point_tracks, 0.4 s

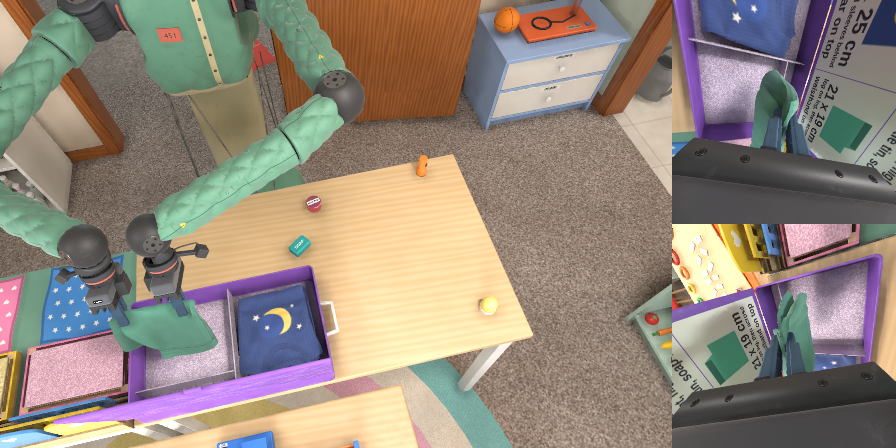R -477 213 1053, 13 81 57, -15 -55 82, 8. L -349 191 1060, 13 81 57, 16 55 -82, 8. Base. Camera 2048, -5 -52 -85
0: (101.1, 277.9, 0.985)
1: (121.7, 321.9, 1.042)
2: (124.4, 313.1, 1.065)
10: (163.2, 267.4, 0.992)
11: (180.5, 311.8, 1.049)
12: (181.9, 303.2, 1.071)
base: (0.000, 0.000, 0.000)

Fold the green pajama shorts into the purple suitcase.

0: (110.8, 307.5, 1.004)
1: (130.2, 350.4, 1.057)
2: (132.6, 342.3, 1.079)
10: (171.9, 297.5, 1.010)
11: (188.1, 340.3, 1.064)
12: (189.3, 332.5, 1.085)
